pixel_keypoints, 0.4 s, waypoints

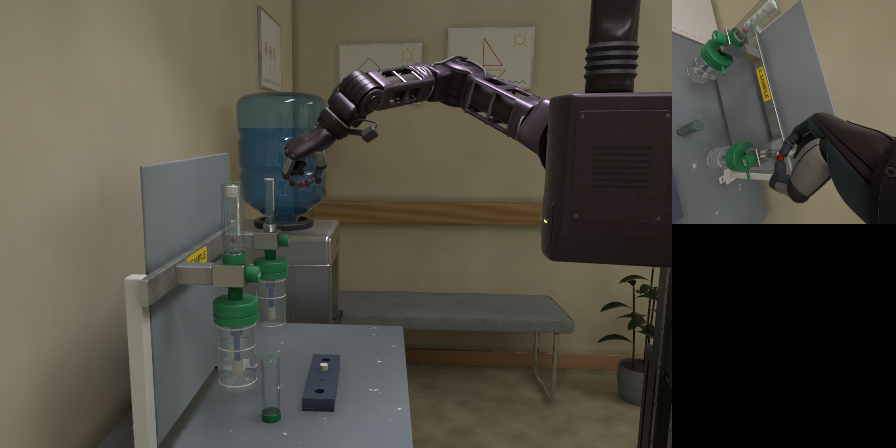R -66 -69 1061, -15 86 48, -92 6 -39, 2, tips 15 26 90, 16 45 91, 6 37 57, -9 34 52, -18 33 46. Base. Camera 519, 0 -99 -16

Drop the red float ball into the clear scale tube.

R439328510436417513428418515t501503499i500497499m500500500r500500500l500500500 B500500499
